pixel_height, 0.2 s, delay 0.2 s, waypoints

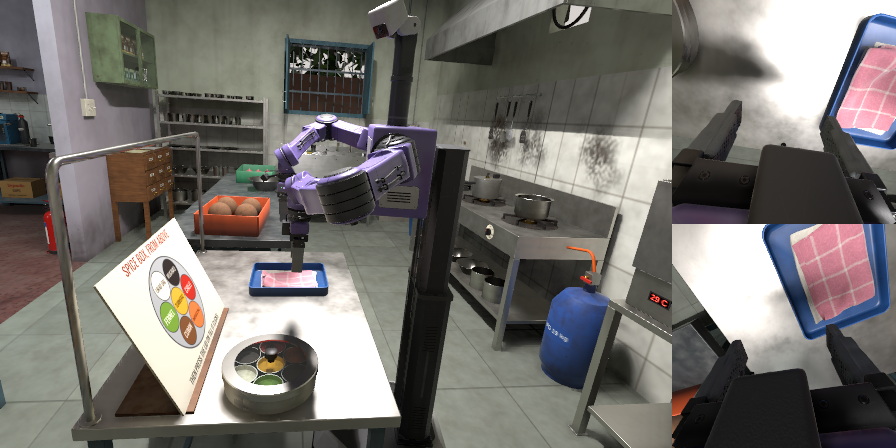R -157 355 1291, 3 100 -1, -11 -1 -99, 94. L -89 397 962, -4 100 0, -14 0 99, 94. Base. Camera 573, 2 28 96, 100 -6 0

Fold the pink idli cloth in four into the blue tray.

R290211222501503499500 L290260180500500500500 B500500500
